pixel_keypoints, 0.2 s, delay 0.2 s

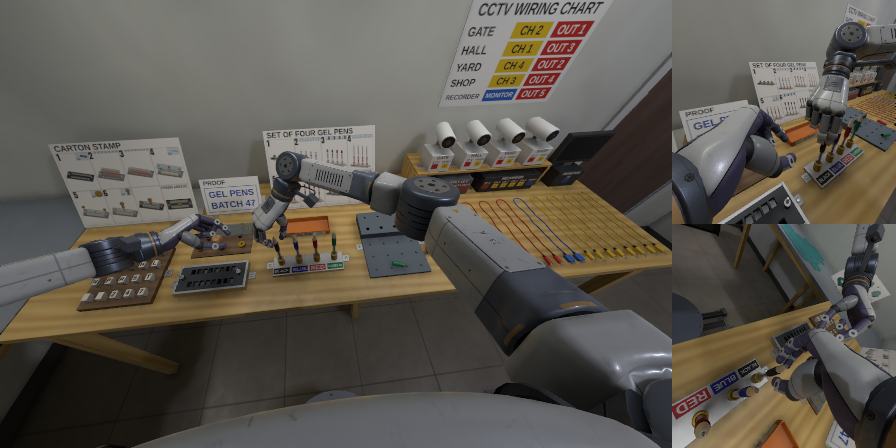R -176 44 652, 0 66 75, -80 45 -40, 21, tips 15 29 124, 24 65 125, 6 65 126, -10 40 66, -21 39 60. L -305 39 607, 72 36 59, -13 91 -40, 10, tips 15 -29 124, 15 -64 125, 7 -44 74, -10 -40 66, -21 -39 60. Base. Head -7 49. Camera 656, 0 -66 -75

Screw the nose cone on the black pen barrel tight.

R428478497443516497434526499t500500500i500500500m500501500r500500499l500500500 L337496500385530497389510502t500500500i500500500m500500499l500500500 B500500500
